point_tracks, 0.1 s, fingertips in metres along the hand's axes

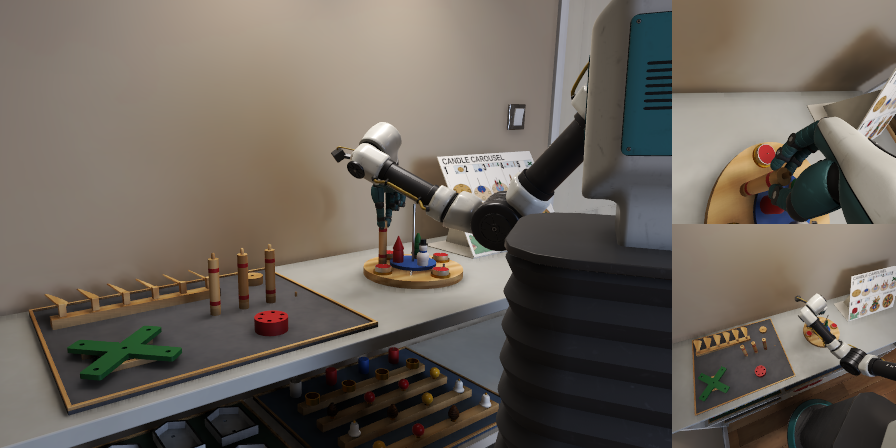R 113 -4 1308, 2 98 19, 25 -19 95, 13, tips 14 32 124, 24 60 126, 6 62 126, -10 42 56, -22 41 51. Base. Camera 1205, 0 -98 -20
0: (381.7, 171.7, 1.285)
1: (380.5, 222.6, 1.292)
2: (382.8, 220.0, 1.324)
3 thumb: (0.014, 0.032, 0.124)
4 index: (0.024, 0.060, 0.126)
5 middle: (0.006, 0.062, 0.126)
6 ring: (-0.010, 0.042, 0.056)
7 little: (-0.022, 0.041, 0.051)
base: (0.000, 0.000, 0.000)

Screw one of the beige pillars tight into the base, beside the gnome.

0: (382.9, 171.6, 1.284)
1: (385.3, 222.7, 1.289)
2: (379.8, 219.7, 1.326)
3 thumb: (0.015, 0.030, 0.124)
4 index: (0.024, 0.063, 0.126)
5 middle: (0.006, 0.065, 0.126)
6 ring: (-0.009, 0.042, 0.056)
